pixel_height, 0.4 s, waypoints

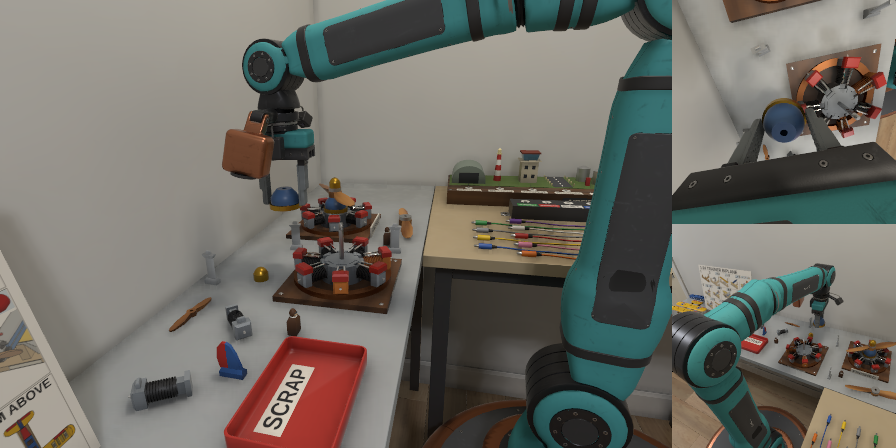R -100 198 735, 0 100 -1, 97 -1 -23, 58. Camera 341, -1 32 95, 100 3 0

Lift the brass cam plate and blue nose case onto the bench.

R265231067500504500490
